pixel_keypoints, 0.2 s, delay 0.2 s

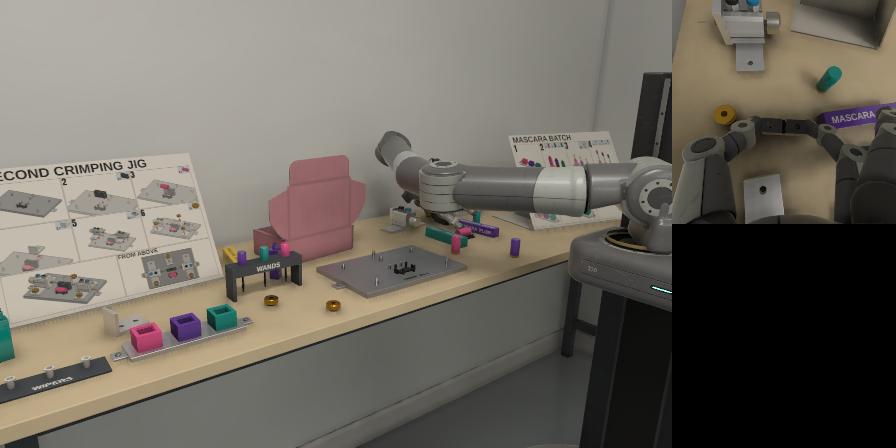R 326 -27 1629, 59 67 45, 47 16 -86, 50, tips 0 -39 176, 30 119 161, 0 34 178, -30 119 162. Base. Camera 1283, 0 -96 -27

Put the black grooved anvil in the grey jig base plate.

R584431479596470479609473488t500517496i500487508m500476493r500488508 B500500500
